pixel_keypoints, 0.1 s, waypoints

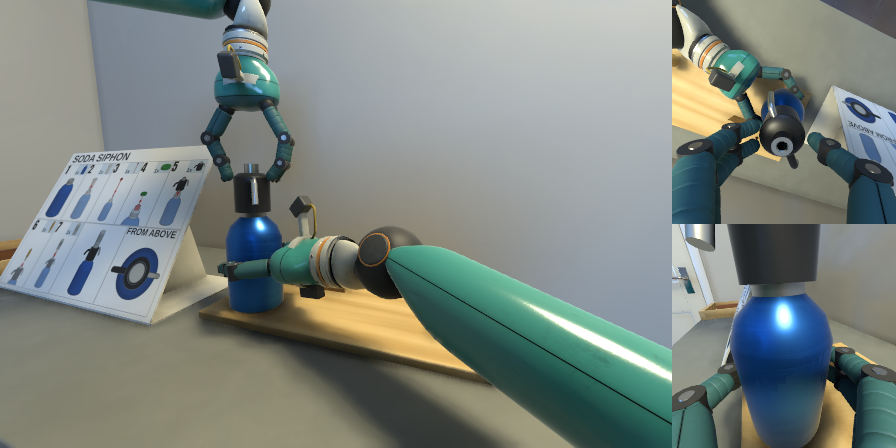R -126 57 420, -77 8 63, 62 -12 77, 72, tips 0 -45 145, 12 43 146, -12 45 146. L -125 -78 398, -1 99 14, -100 -1 2, 52, tips 0 34 145, 12 -34 146, -12 -34 146. Base. Head 23 8. Camera 196, 0 -99 -15

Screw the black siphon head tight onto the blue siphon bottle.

R473555503396564517438547490t500532493i500474496m500472496 L411306506393433489436435521t500495500i500505500m500506500 B500500500 E499500
